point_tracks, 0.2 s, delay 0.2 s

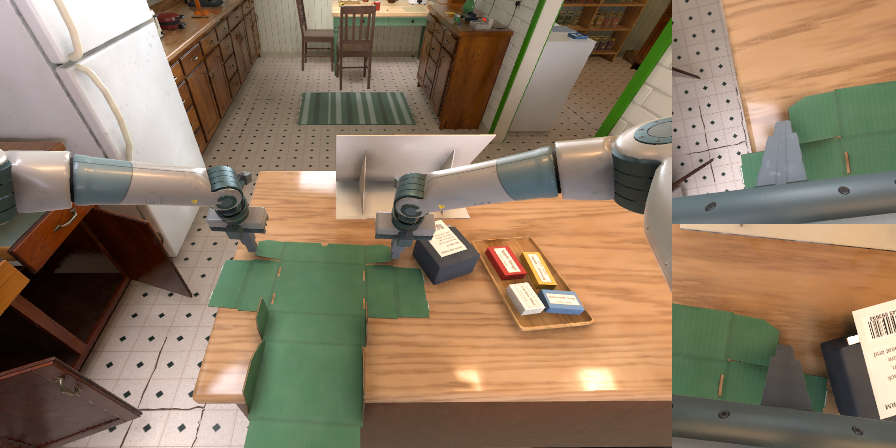R 159 78 818, 2 52 85, 100 4 -5, 0. L -230 62 835, 0 52 86, 100 5 -3, 0. Base. Camera 661, 0 -71 -70
0: (401.5, 229.8, 0.716)
1: (390.5, 252.0, 0.819)
2: (398.0, 252.3, 0.818)
10: (239.5, 222.8, 0.732)
11: (254.8, 245.7, 0.835)
12: (247.6, 245.3, 0.835)
base: (0.000, 0.000, 0.000)

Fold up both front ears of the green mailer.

0: (404.6, 228.5, 0.710)
1: (392.7, 251.0, 0.813)
2: (400.3, 251.3, 0.812)
10: (236.1, 221.1, 0.727)
11: (252.5, 244.3, 0.829)
12: (245.2, 244.0, 0.830)
